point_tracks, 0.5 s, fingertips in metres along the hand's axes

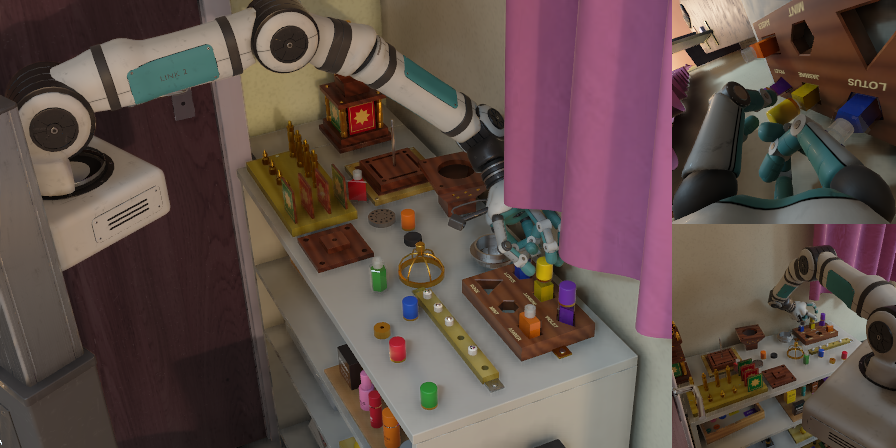R 331 65 1718, 35 89 -29, 82 -14 55, 30, tips 0 -26 147, -21 7 87, -9 -14 111, -16 21 147, -39 -13 146. Base. Camera 1115, -8 -83 -55
0: (509.9, 197.8, 1.754)
1: (528.7, 265.9, 1.704)
2: (550.9, 260.7, 1.732)
3 thumb: (0.000, -0.026, 0.147)
4 index: (-0.021, 0.007, 0.087)
5 middle: (-0.009, -0.014, 0.111)
6 ring: (-0.016, 0.021, 0.147)
7 little: (-0.039, -0.013, 0.146)
base: (0.000, 0.000, 0.000)

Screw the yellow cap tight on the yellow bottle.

0: (491.7, 205.8, 1.729)
1: (532.9, 268.8, 1.693)
2: (545.1, 258.4, 1.735)
3 thumb: (0.000, -0.027, 0.146)
4 index: (-0.020, 0.007, 0.093)
5 middle: (-0.012, -0.016, 0.105)
6 ring: (-0.016, 0.022, 0.146)
